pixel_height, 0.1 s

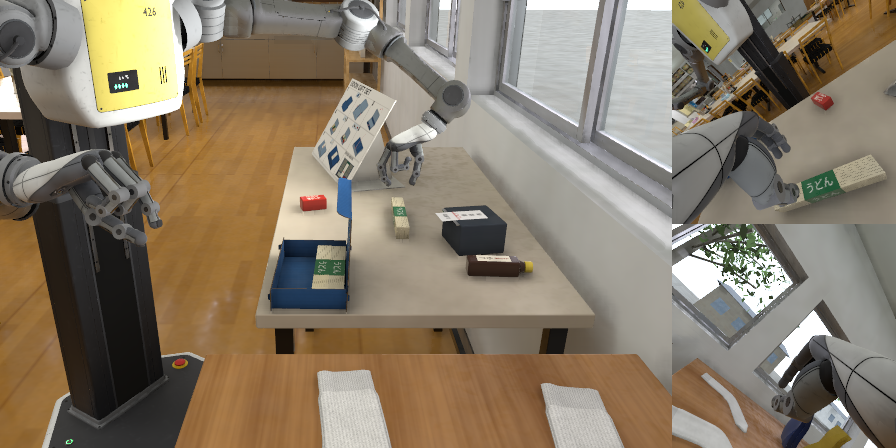R -229 270 638, 71 64 -28, 66 -75 -4, 5, tips 16 35 134, 17 65 136, 7 47 81, -11 44 71. L 161 451 1371, -6 100 -4, 99 6 16, 46, tips 14 -20 134, 26 -82 136, 7 -82 136, -11 -44 71. Base. Camera 573, 0 39 92, 100 0 0

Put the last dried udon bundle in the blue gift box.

R143226302500500500499t500501500i500500500m500500500r500500500 L399191085503516510501t500500500m500500500r500500500 B500500500
